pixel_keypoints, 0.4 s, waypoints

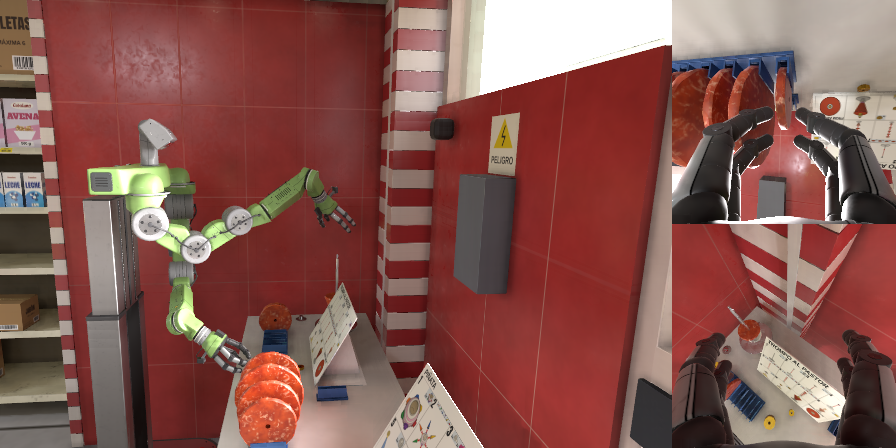R 6 2 1785, 44 68 59, 71 14 -69, 126, tips 18 -74 147, 18 74 147, -18 74 147, -18 -74 147. L -318 472 1476, 82 57 4, 6 -16 99, 24, tips 19 20 146, 18 -20 147, -18 -20 147, -18 20 147. Base. Camera 864, 1 -98 -17

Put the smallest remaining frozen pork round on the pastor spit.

R487469500t500500500i500500500m500500500r500500500 L375682493406708488403715487i500499500m500500500r500500500 B500500500
